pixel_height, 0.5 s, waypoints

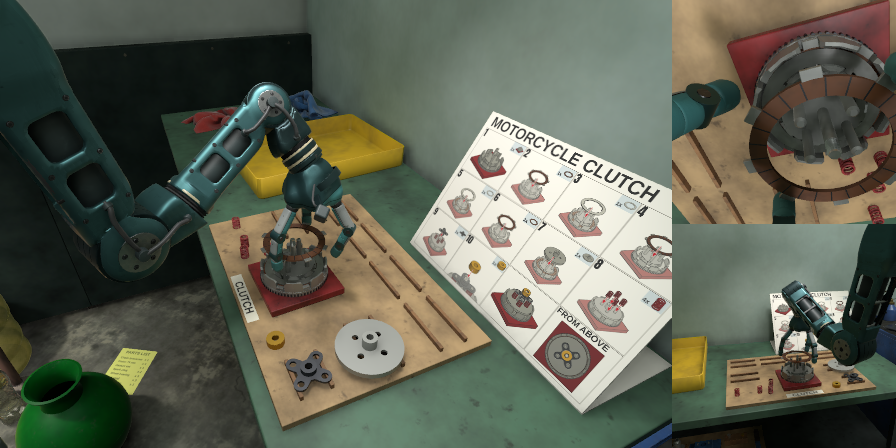R -34 436 585, 0 100 0, -95 0 31, 113, tips 0 -40 152, 65 37 153, -69 40 152. Base. Camera 546, 1 56 83, 100 -1 0

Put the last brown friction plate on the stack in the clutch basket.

R311256085500502500485t500500500i493496502m507496502 B500500500
